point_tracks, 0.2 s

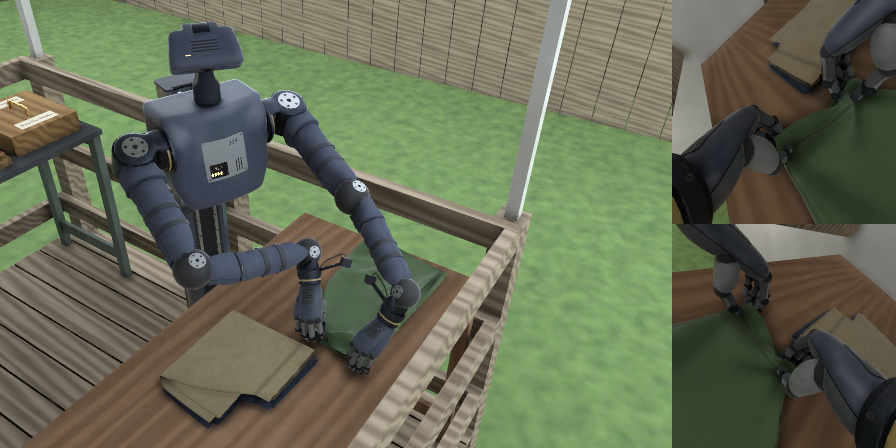R -37 289 1652, 20 78 59, -15 62 -77, 0, tips 17 47 118, 21 61 124, 4 63 123, -12 64 122, -28 66 109. L 64 344 1583, -8 73 67, 75 -40 52, 6, tips 17 -43 119, 20 -61 123, 4 -67 124, -13 -67 122, -28 -68 110. Base. Camera 1224, 2 -81 -59
0: (311.4, 299.3, 1.581)
1: (321.8, 328.4, 1.659)
2: (320.5, 334.2, 1.644)
3: (0.017, 0.047, 0.118)
4: (0.021, 0.061, 0.124)
5: (0.004, 0.063, 0.123)
6: (-0.012, 0.064, 0.122)
7: (-0.028, 0.066, 0.109)
10: (365.2, 328.6, 1.502)
11: (363.8, 355.1, 1.589)
12: (356.4, 360.3, 1.576)
13: (0.017, -0.043, 0.119)
14: (0.020, -0.061, 0.123)
15: (0.004, -0.067, 0.124)
16: (-0.013, -0.067, 0.122)
17: (-0.028, -0.068, 0.110)
base: (0.000, 0.000, 0.000)

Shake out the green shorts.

0: (311.8, 299.0, 1.583)
1: (322.5, 327.0, 1.665)
2: (320.8, 334.7, 1.644)
3: (0.016, 0.037, 0.122)
5: (0.004, 0.064, 0.124)
6: (-0.012, 0.063, 0.122)
7: (-0.028, 0.065, 0.109)
10: (366.7, 328.2, 1.505)
11: (366.7, 353.4, 1.596)
12: (356.4, 360.8, 1.577)
13: (0.015, -0.032, 0.123)
14: (0.020, -0.065, 0.125)
15: (0.004, -0.066, 0.124)
16: (-0.013, -0.066, 0.122)
base: (0.000, 0.000, 0.001)
